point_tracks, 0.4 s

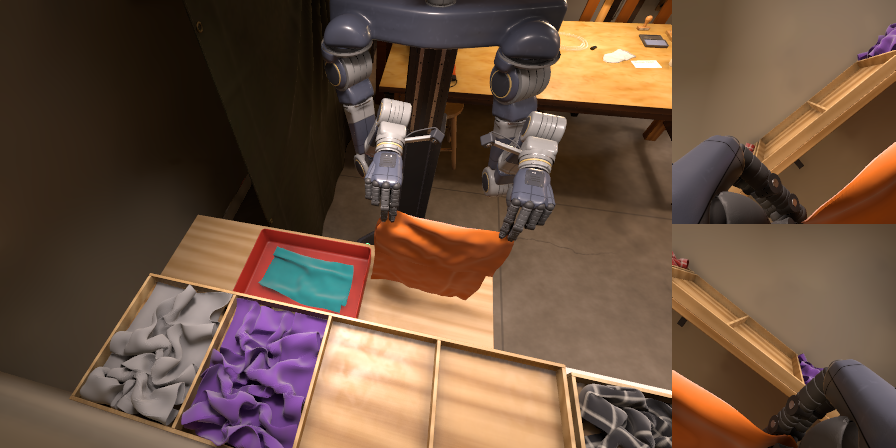R 116 -18 755, -5 93 37, -20 36 -91, 0, tips 15 37 124, 24 47 125, 6 48 126, -10 43 56, -22 42 51. L 357 21 704, -14 91 39, 35 -33 88, 0, tips 14 -38 125, 24 -46 124, 6 -47 125, -10 -43 56, -22 -42 51. Base. Camera 1017, -7 -60 -80
0: (392.9, 161.3, 0.710)
1: (387.3, 213.4, 0.764)
2: (386.7, 216.4, 0.746)
3: (0.015, 0.037, 0.124)
4: (0.024, 0.047, 0.125)
5: (0.006, 0.048, 0.126)
6: (-0.010, 0.043, 0.056)
7: (-0.022, 0.042, 0.051)
10: (527.4, 177.7, 0.657)
11: (506.2, 231.5, 0.713)
12: (507.2, 234.9, 0.696)
13: (0.014, -0.038, 0.125)
14: (0.024, -0.046, 0.124)
15: (0.006, -0.047, 0.125)
16: (-0.010, -0.043, 0.056)
17: (-0.022, -0.042, 0.051)
base: (0.000, 0.000, 0.000)

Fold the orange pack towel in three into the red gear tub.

0: (392.9, 161.4, 0.711)
1: (387.3, 213.5, 0.764)
2: (386.7, 216.5, 0.746)
3: (0.022, 0.081, 0.099)
4: (0.015, 0.027, 0.113)
5: (0.004, 0.027, 0.111)
6: (-0.010, 0.044, 0.056)
7: (-0.021, 0.041, 0.051)
10: (527.5, 177.6, 0.657)
11: (506.3, 231.4, 0.713)
12: (507.2, 234.9, 0.695)
13: (0.022, -0.082, 0.098)
14: (0.016, -0.027, 0.113)
15: (0.003, -0.027, 0.111)
17: (-0.021, -0.042, 0.051)
